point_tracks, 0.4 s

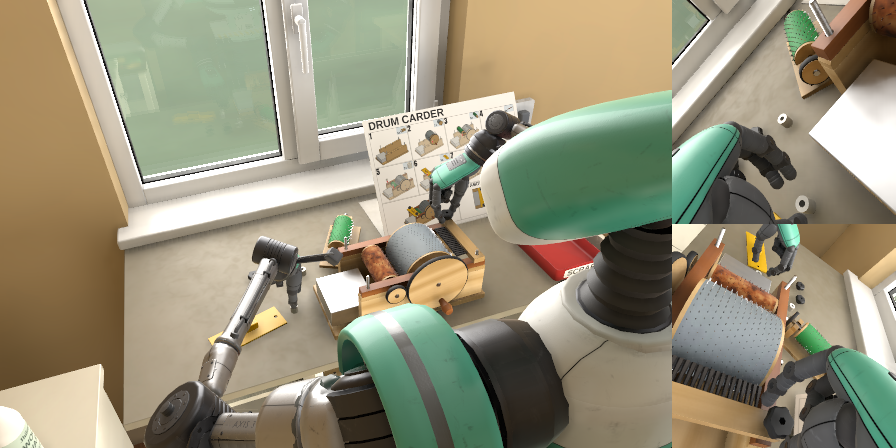R 245 -25 1141, 6 81 59, -100 8 -1, 7, tips -3 31 125, 32 62 126, 7 45 71, -10 41 64, -22 41 57. L -89 149 1086, 3 81 58, 5 58 -81, 30, tips 15 -25 124, 23 -69 125, 6 -69 125, -10 -40 66, -21 -39 60. Base. Camera 1655, -5 -80 -59
0: (450.0, 164.5, 1.071)
1: (452.2, 211.4, 1.142)
2: (440.0, 212.4, 1.141)
3: (-0.003, 0.031, 0.125)
4: (0.032, 0.062, 0.126)
5: (0.007, 0.045, 0.071)
6: (-0.010, 0.041, 0.064)
7: (-0.022, 0.041, 0.057)
10: (288.0, 249.5, 1.016)
11: (292.4, 302.5, 1.066)
12: (292.8, 286.1, 1.106)
13: (0.015, -0.025, 0.124)
14: (0.023, -0.069, 0.125)
15: (0.006, -0.069, 0.125)
16: (-0.010, -0.040, 0.066)
17: (-0.021, -0.039, 0.060)
base: (0.000, 0.000, 0.000)

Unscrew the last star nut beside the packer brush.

0: (450.1, 164.4, 1.070)
1: (454.5, 211.2, 1.141)
2: (437.8, 212.6, 1.141)
3: (0.015, 0.025, 0.124)
4: (0.016, 0.068, 0.125)
5: (0.007, 0.045, 0.070)
6: (-0.010, 0.041, 0.063)
10: (288.0, 249.5, 1.016)
11: (292.5, 302.5, 1.066)
12: (292.8, 286.1, 1.106)
16: (-0.010, -0.040, 0.065)
